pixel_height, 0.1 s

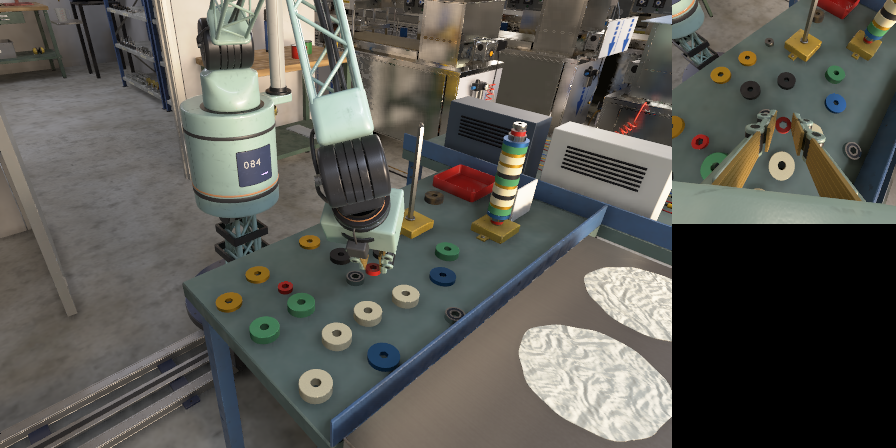R 85 523 719, 17 82 54, 96 -1 -29, 30. Camera 609, 1 52 85, 100 -2 0

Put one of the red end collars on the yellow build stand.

R380233129501505500492
